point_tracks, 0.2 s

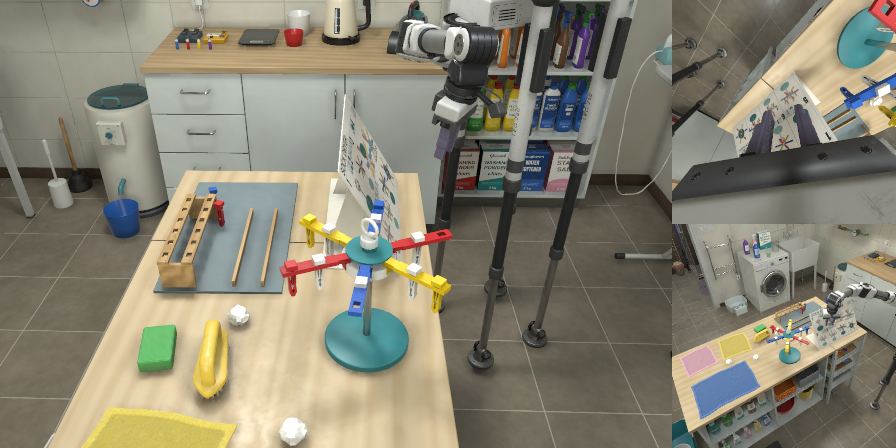R 221 -153 1213, -14 76 63, -55 48 -69, 30. Base. Camera 1741, -1 -82 -57
0: (459.3, 95.5, 1.137)
1: (448.4, 143.5, 1.230)
2: (438.1, 152.9, 1.196)
base: (0.000, 0.000, 0.000)

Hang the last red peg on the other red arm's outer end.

0: (459.5, 95.8, 1.137)
1: (448.6, 143.8, 1.230)
2: (438.4, 153.2, 1.196)
base: (0.004, -0.006, 0.002)
